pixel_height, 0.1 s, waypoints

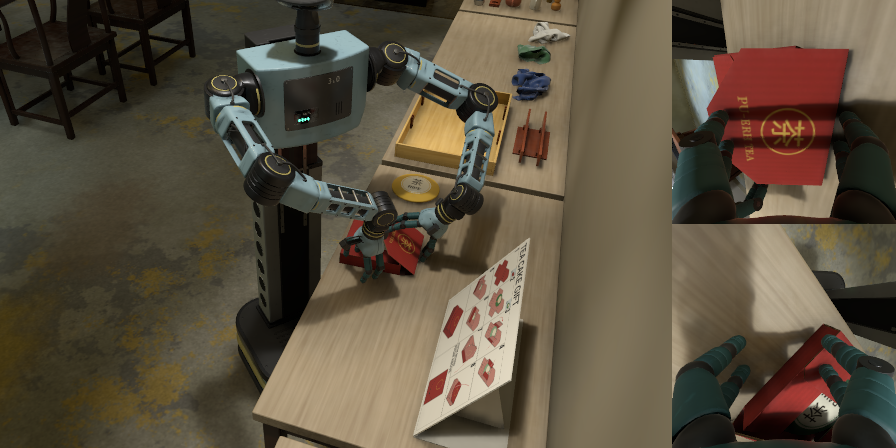R 93 1117 1213, -17 97 16, -47 -22 85, 78, tips 19 -47 131, 19 47 131, -19 48 131, -19 -47 131. L 229 1102 1299, -59 79 17, 76 61 -21, 112, tips 19 66 131, 19 -66 131, -19 -67 131, -19 66 131. Base. Camera 1157, 1 63 78, 100 -2 0

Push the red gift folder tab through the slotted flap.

R360265035496501500499t500500500m500477500r500500500 L405239055500500500500t500500500i500500499m500500499r500500500 B500500500
